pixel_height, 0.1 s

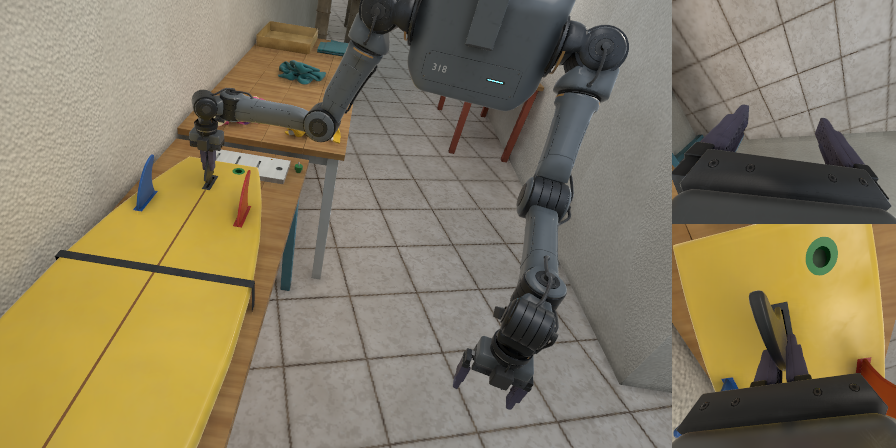R -321 735 1179, 0 100 0, 100 0 -9, 12. L 390 720 440, 0 100 0, 94 0 -34, 94. Base. Camera 855, 8 61 79, 99 -13 0

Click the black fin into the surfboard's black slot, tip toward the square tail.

R208165117500500500488 L483389136
